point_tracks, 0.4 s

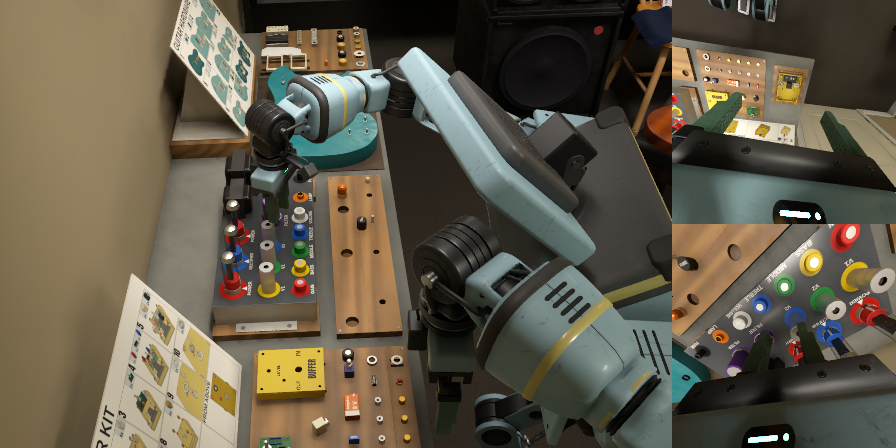R -116 -28 1432, 2 74 67, -37 63 -69, 37. L 127 190 861, 2 74 67, -5 67 -74, 110. Base. Camera 1081, -2 -74 -67
0: (272.9, 161.1, 1.351)
1: (283.4, 200.3, 1.451)
2: (271.4, 217.8, 1.412)
10: (448.8, 315.3, 0.780)
11: (443.8, 427.8, 0.813)
12: (437.0, 337.6, 0.909)
base: (0.000, 0.000, 0.000)

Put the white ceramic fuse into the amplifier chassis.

0: (312.4, 156.6, 1.400)
1: (316.9, 196.1, 1.497)
2: (313.2, 210.1, 1.465)
10: (449.0, 314.7, 0.780)
11: (444.0, 427.2, 0.813)
12: (437.1, 337.2, 0.909)
